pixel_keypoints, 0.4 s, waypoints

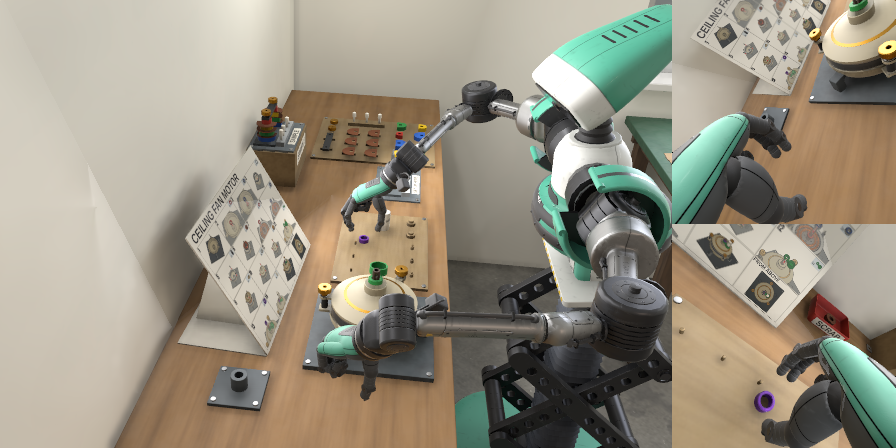R 73 5 1694, -3 86 52, -99 -7 7, 52, tips 15 13 124, 23 80 125, 6 80 125, -10 40 66, -21 40 59. L 25 253 1076, -2 86 51, 62 42 -67, 52, tips 15 -13 124, 23 -80 125, 6 -80 125, -10 -40 66, -21 -39 59. Base. Camera 926, 3 -85 -52

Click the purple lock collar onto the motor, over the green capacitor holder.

R530452507538517503516510510t500505500i500495500m500495500r500500500l500500499 L517645500530752499500712502t500500500i500500500m500500500r500500500l500500500 B500500500
